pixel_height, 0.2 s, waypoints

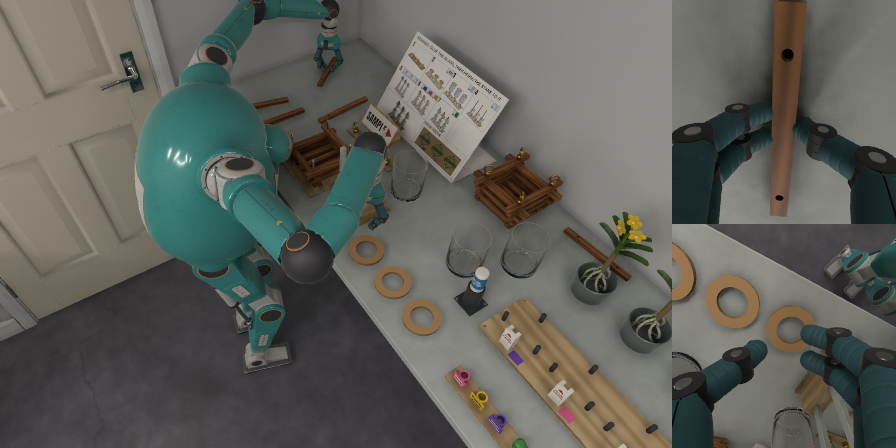R 76 972 796, 0 100 -1, -88 0 47, 25, tips 0 -22 146, 12 21 147, -12 20 146. L -18 1159 1709, -1 100 0, 95 1 -32, 12, tips 0 14 144, 12 -14 146, -12 -14 146. Base. Camera 1178, 1 78 63, 100 -1 0

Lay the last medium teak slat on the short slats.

R363220206500500500499t500501500i500500500m500500500 L328063034500500500488t500476487i500519491m500519491 B500500500
